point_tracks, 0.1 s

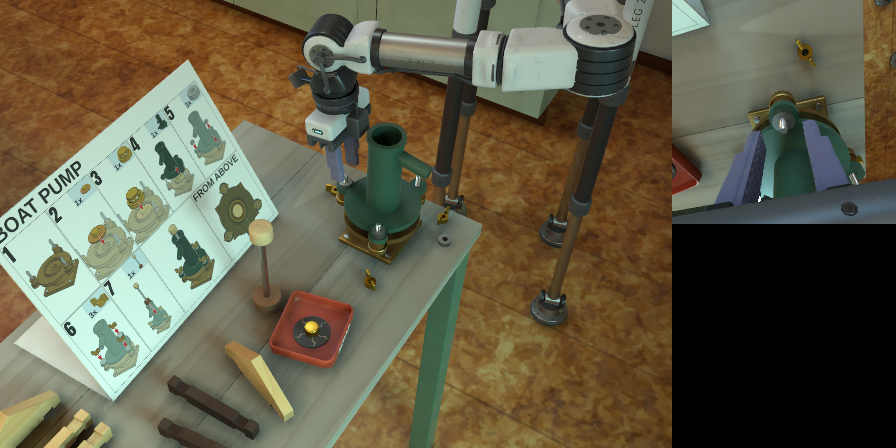R 14 -93 1321, 10 73 68, 54 -62 58, 34. Camera 1787, 0 -68 -74
0: (336.2, 102.7, 1.240)
1: (334.8, 174.5, 1.306)
2: (352.8, 155.1, 1.337)

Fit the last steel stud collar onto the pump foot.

0: (337.0, 71.7, 1.198)
1: (335.3, 147.5, 1.264)
2: (354.2, 128.3, 1.295)
